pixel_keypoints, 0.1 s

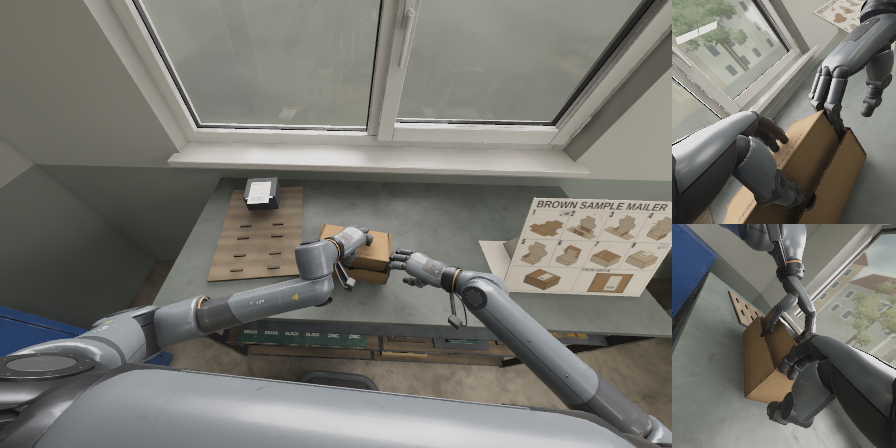R 185 144 656, -29 29 91, -74 -67 -2, 44, tips 17 16 123, 26 78 124, 6 77 125, -15 77 121. L 64 82 665, 18 42 89, -61 76 -23, 63, tips 17 -6 124, 27 -87 124, 6 -84 124, -16 -80 121. Base. Head 5 52. Camera 1545, 0 -62 -79

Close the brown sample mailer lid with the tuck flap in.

R588566507568582505556566506t500500500i499490499m500501500r500500500 L516518507513554507526527503t499493500i500504500m500501500r500500500
